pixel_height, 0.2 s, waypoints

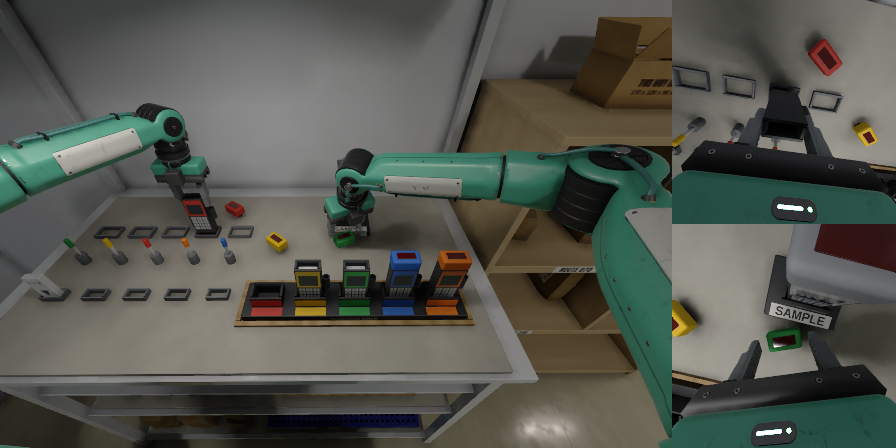R 24 494 522, -9 97 23, 91 -1 41, 67. L -370 441 567, 0 100 -1, 100 0 0, 52. Base. Camera 571, 0 68 74, 100 0 0

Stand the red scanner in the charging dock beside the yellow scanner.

R344227077 L190189173500500500490 B500500500
